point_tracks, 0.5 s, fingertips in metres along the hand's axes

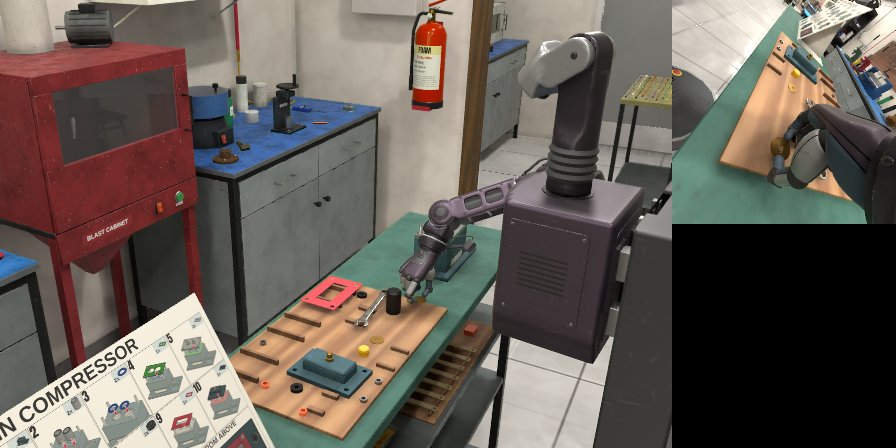R 188 174 1505, 0 92 40, -71 28 -64, 14, tips 14 20 91, 15 57 92, 5 37 54, -8 34 50, -18 34 45. Base. Camera 775, 0 -92 -39
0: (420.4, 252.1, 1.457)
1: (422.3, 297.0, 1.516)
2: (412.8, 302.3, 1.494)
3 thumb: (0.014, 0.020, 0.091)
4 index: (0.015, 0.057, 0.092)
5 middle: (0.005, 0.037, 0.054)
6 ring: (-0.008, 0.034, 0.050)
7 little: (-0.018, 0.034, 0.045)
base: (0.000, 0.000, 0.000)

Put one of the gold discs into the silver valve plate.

0: (425.8, 221.4, 1.476)
1: (426.7, 268.2, 1.529)
2: (419.9, 270.4, 1.519)
3 thumb: (0.015, 0.024, 0.090)
4 index: (0.015, 0.053, 0.090)
5 middle: (0.005, 0.038, 0.054)
6 ring: (-0.008, 0.035, 0.049)
7 little: (-0.017, 0.034, 0.045)
